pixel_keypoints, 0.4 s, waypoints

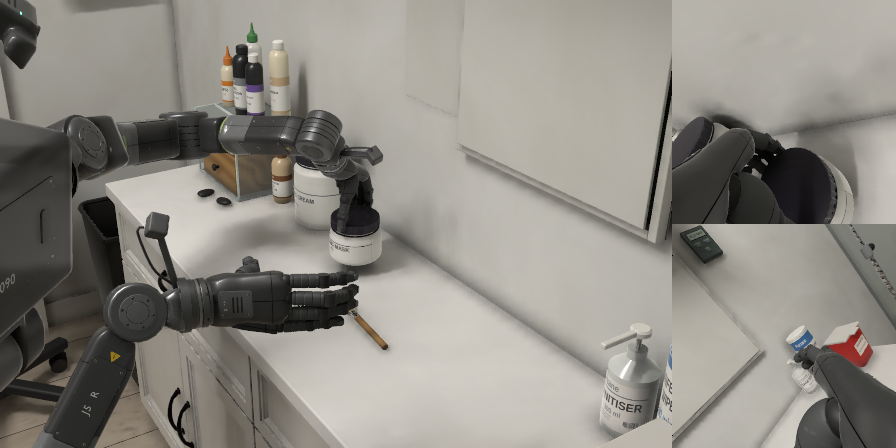R -43 58 1084, 54 -22 81, 84 12 -53, 96, tips 15 -33 109, 21 127 110, 4 127 111, -13 128 107, -30 123 86. L 34 -18 1650, 1 90 43, -47 39 -79, 87, tips 16 5 125, 22 -98 125, 4 -97 126, -12 -91 122, -28 -92 108. Camera 811, -1 -90 -43

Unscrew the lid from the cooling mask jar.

R450662539444611536524618559t500499500i500500500m500500500r500500500l500500500 L514429441502534445526504440t502444496i498534500m501518499r500502500l500500500
